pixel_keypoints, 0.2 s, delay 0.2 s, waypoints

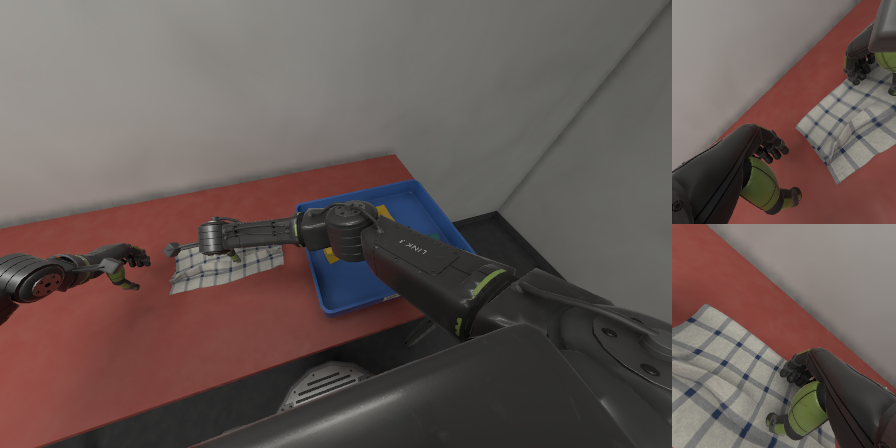R -300 78 694, -1 63 78, -31 -74 59, 54, tips 15 12 124, 21 81 126, 4 81 125, -12 82 122, -28 84 109. L -501 127 584, -1 63 78, 17 76 -62, 50, tips 15 -14 125, 21 -79 126, 4 -79 125, -12 -80 122, -27 -82 109. Base. Camera 607, 0 -62 -78

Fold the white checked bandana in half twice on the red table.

R387503499402564480400517516t501479500i500520500m500536497r500519500l500516495 L267534500300590504307557496t500500499i500500500m500501500r500500500l500500500 B500500500
